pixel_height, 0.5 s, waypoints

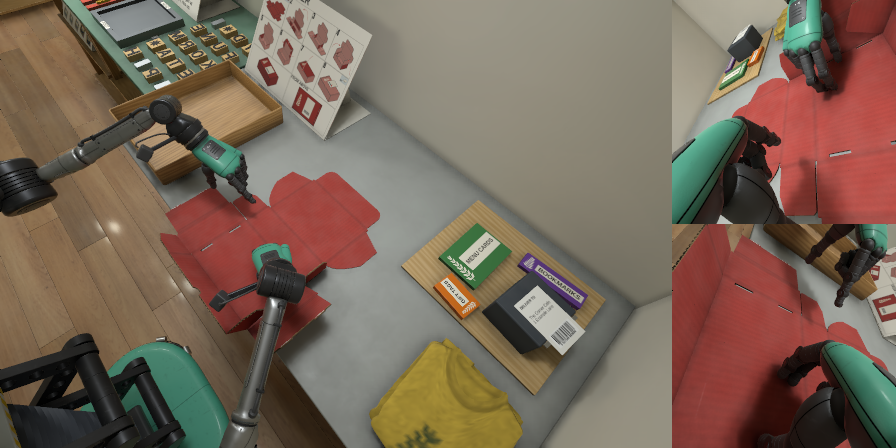R -118 717 298, 0 100 0, -37 0 93, 61, tips 15 8 124, 24 84 125, 6 84 125, -10 40 65, -21 39 59. L -219 667 494, 10 99 -6, -89 12 43, 71, tips 15 12 123, 15 -104 124, 6 -44 74, -10 -40 66, -21 -39 60. Base. Camera 734, 4 85 52, 100 -4 0

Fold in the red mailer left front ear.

R269280003501500501497t500502500i500499500m500500500r500500499l500501497 L232191065500500500499t500499500i500499500m500500500r500500500l500500500 B500500500
